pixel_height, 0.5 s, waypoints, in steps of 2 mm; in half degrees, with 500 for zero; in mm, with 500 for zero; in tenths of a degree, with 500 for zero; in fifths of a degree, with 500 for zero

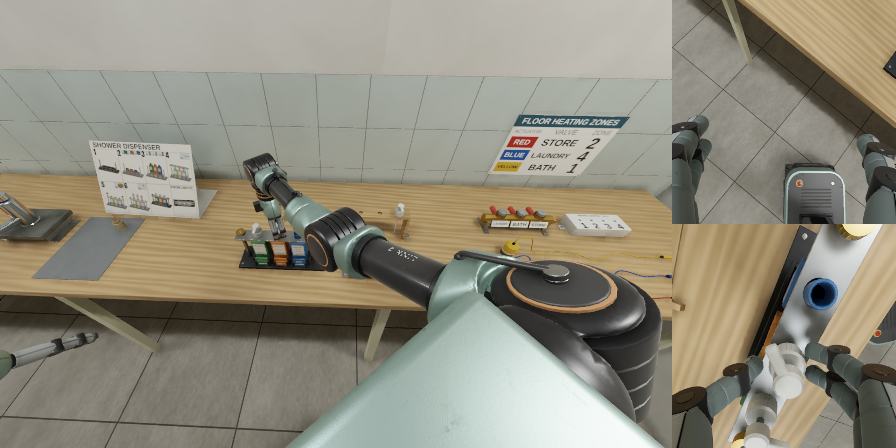R -192 614 543, 0 100 0, 42 0 -91, 37, tips 0 -27 146, 12 26 147, -12 26 147. L -504 471 111, -20 91 37, 82 -5 56, 126, tips 0 75 145, 12 -74 147, -12 -74 147. Base. Head -35 47. Camera 1594, 0 73 68, 100 0 0

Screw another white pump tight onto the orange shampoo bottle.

R276228490500500500474t500510500i500490500m500495499 L034365562500500500500 B500500500
